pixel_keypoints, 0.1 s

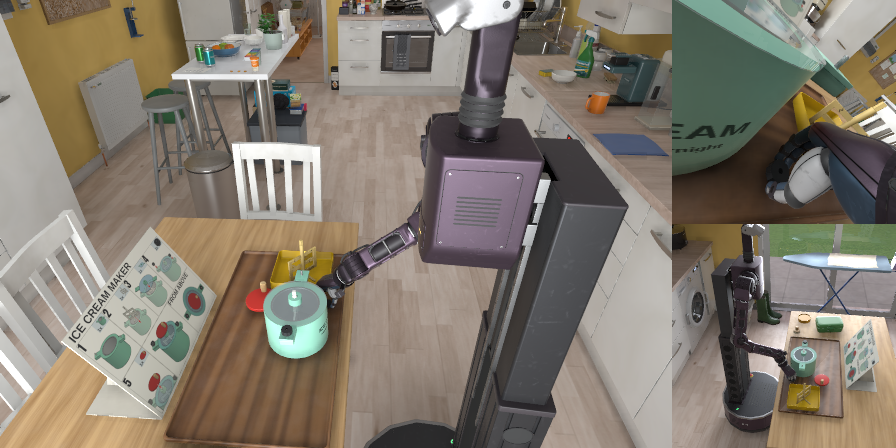R -27 238 1317, 2 83 55, -84 -29 47, 22, tips 13 20 104, 19 55 105, 5 54 105, -8 34 55, -18 33 50. Base. Camera 956, -2 -83 -56

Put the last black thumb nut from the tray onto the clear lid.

R489569499494617502486612496t501508498i500496499m500496499r500500497l501500498
